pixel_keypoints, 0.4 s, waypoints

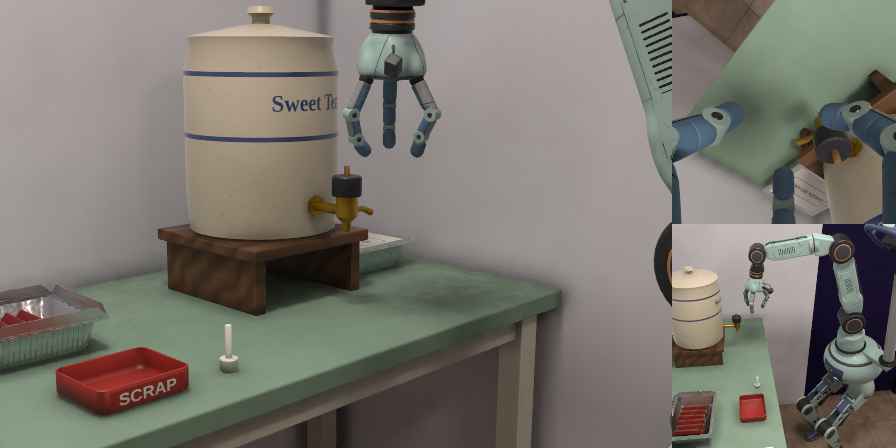R 73 -110 1244, -1 96 28, -85 -16 51, 62, tips 0 -41 147, 33 19 147, -33 19 147. Base. Camera 1202, 0 -98 -19

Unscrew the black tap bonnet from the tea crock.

R539232516557369511530358523t500503500i499500500m501500500 B500500500
